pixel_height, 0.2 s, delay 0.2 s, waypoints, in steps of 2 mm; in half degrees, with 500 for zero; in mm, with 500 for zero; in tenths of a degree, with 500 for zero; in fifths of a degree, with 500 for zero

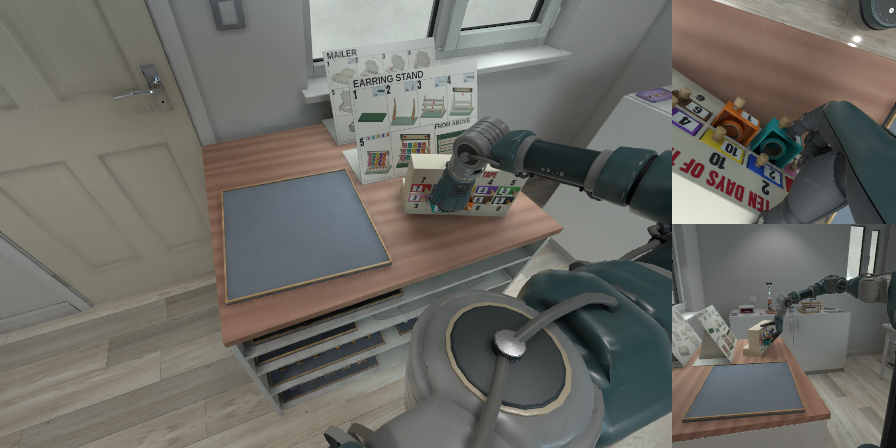R 271 484 555, 4 55 83, -3 83 -55, 67, tips 15 -11 123, 15 99 126, 7 44 74, -10 40 66, -22 39 59. Base. Head -50 48. Camera 1422, 0 74 67, 100 0 0

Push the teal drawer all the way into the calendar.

R445189467504500500485t499529504i500493502m500500499r500501499l500500500 B500500501 E502500
